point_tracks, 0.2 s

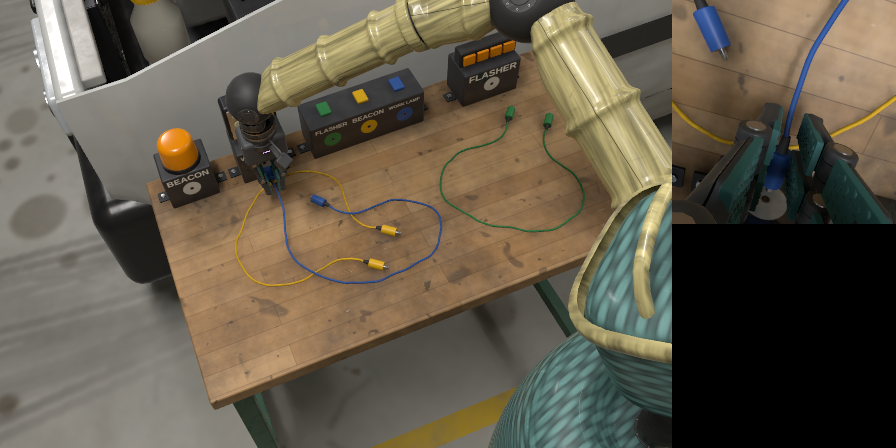R -127 -90 1409, 7 53 85, -93 34 -13, 15. Base. Camera 1148, -9 -57 -82
0: (260.5, 138.7, 1.308)
1: (278.8, 174.0, 1.412)
2: (261.9, 180.0, 1.407)
base: (0.000, 0.000, 0.000)

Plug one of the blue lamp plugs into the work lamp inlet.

0: (259.7, 136.6, 1.310)
1: (274.4, 173.3, 1.413)
2: (264.8, 176.7, 1.411)
